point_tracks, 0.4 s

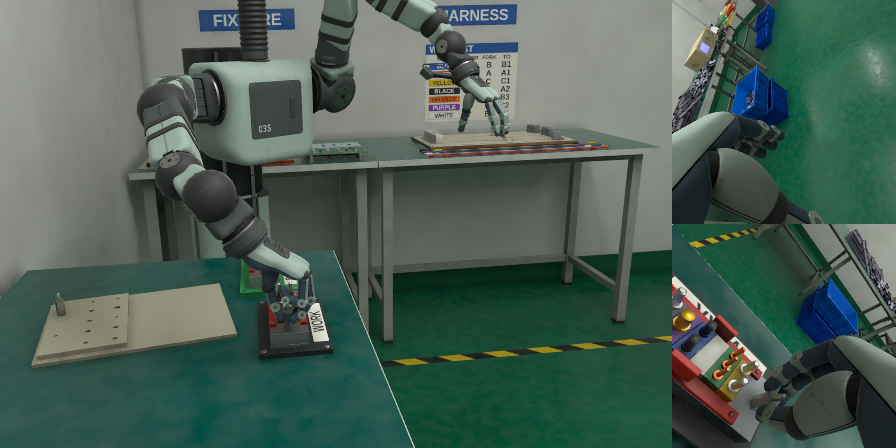R -67 127 875, 2 96 27, 100 -3 5, 8, tips 12 27 105, 20 49 105, 5 46 105, -8 34 55. L 315 -206 1351, 2 96 28, -66 -19 73, 81, tips 13 10 103, 18 -89 104, 3 -89 105, -11 -90 102. Base. Camera 416, -3 -96 -27
0: (284.4, 231.1, 0.842)
1: (278.0, 312.6, 0.874)
2: (297.6, 311.9, 0.875)
3: (0.012, 0.027, 0.105)
4: (0.020, 0.049, 0.105)
5: (0.005, 0.046, 0.105)
6: (-0.008, 0.034, 0.055)
10: (480.9, 72.5, 1.318)
11: (460.2, 127.0, 1.388)
12: (498.2, 130.7, 1.314)
13: (0.013, 0.010, 0.103)
14: (0.018, -0.089, 0.104)
15: (0.003, -0.089, 0.105)
16: (-0.011, -0.090, 0.102)
base: (0.000, 0.000, 0.000)

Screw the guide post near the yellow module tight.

0: (283.8, 230.7, 0.843)
1: (281.7, 310.3, 0.880)
2: (294.1, 312.5, 0.872)
3: (0.015, 0.044, 0.100)
4: (0.019, 0.042, 0.103)
5: (0.005, 0.039, 0.102)
6: (-0.008, 0.034, 0.053)
10: (480.8, 72.3, 1.318)
11: (460.2, 126.8, 1.388)
12: (498.2, 130.5, 1.314)
